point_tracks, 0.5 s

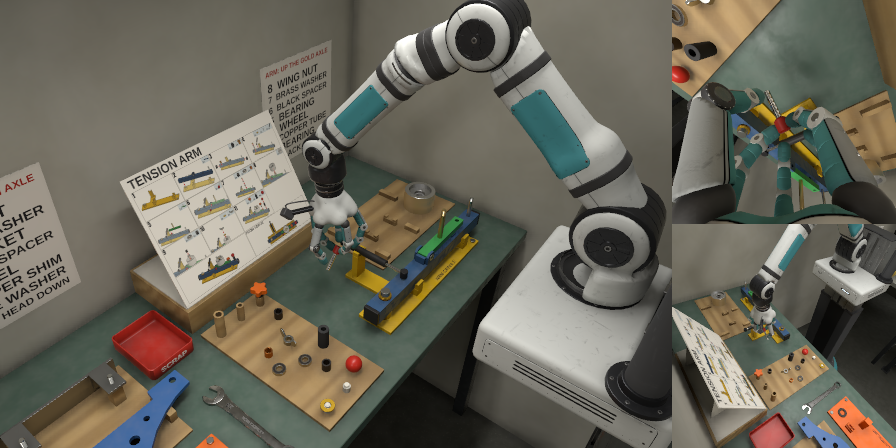R 4 51 1258, 11 81 58, 64 -51 58, 63, tips 0 -49 146, 14 -3 145, 20 28 146, -20 28 146, -14 -2 145. Base. Camera 953, 2 -79 -61
0: (330.8, 201.4, 1.188)
1: (325.0, 255.9, 1.234)
2: (348.5, 236.1, 1.282)
3: (0.000, -0.049, 0.146)
4: (0.014, -0.003, 0.145)
5: (0.020, 0.028, 0.146)
6: (-0.020, 0.028, 0.146)
7: (-0.014, -0.002, 0.145)
base: (0.000, 0.000, 0.000)

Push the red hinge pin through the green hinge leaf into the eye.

0: (397.8, 193.1, 1.205)
1: (372.7, 240.1, 1.261)
2: (408.4, 240.0, 1.273)
4: (0.002, -0.001, 0.138)
7: (-0.002, -0.001, 0.139)
